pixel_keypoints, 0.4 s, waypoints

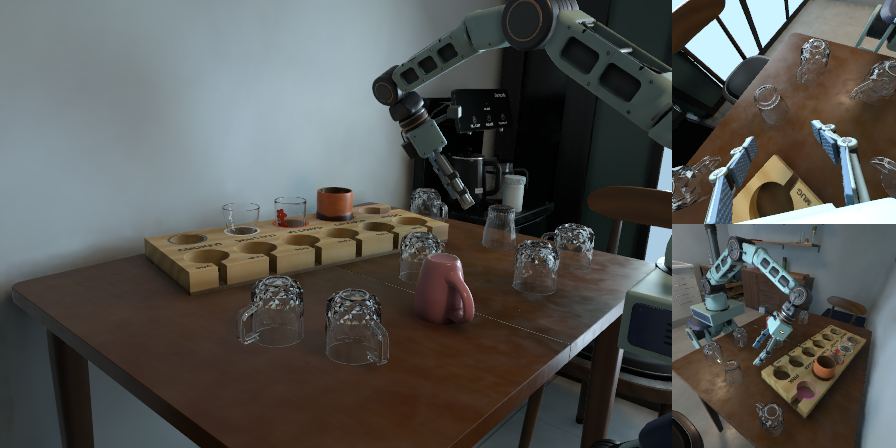R 272 -63 1248, 55 81 23, 3 25 -97, 93. Camera 373, 2 -97 -26

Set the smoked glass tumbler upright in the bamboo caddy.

R626413507651450517677466522
